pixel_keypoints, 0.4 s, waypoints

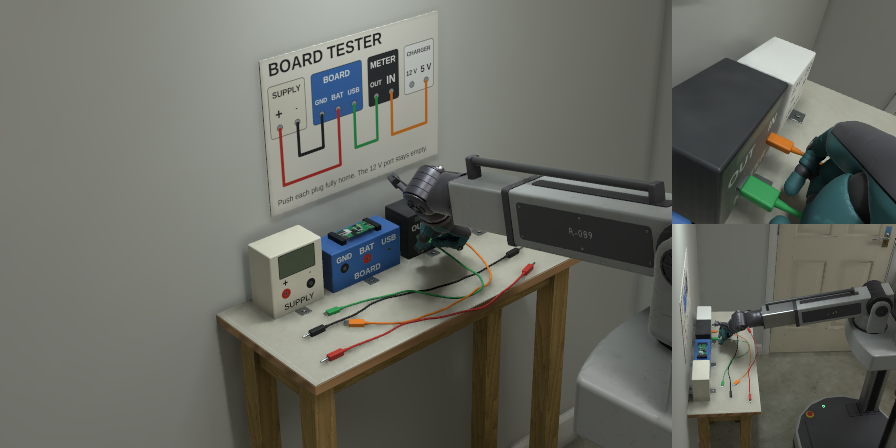R 186 47 2090, -25 73 64, 76 -26 59, 4, tips 17 31 104, 18 65 105, 7 35 85, -9 31 77, -18 31 68. Base. Camera 1041, -4 -89 -46

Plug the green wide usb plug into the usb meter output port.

R613468501590537502596534500t501504500i501492498m500500500r500500501l500501503 B500500500
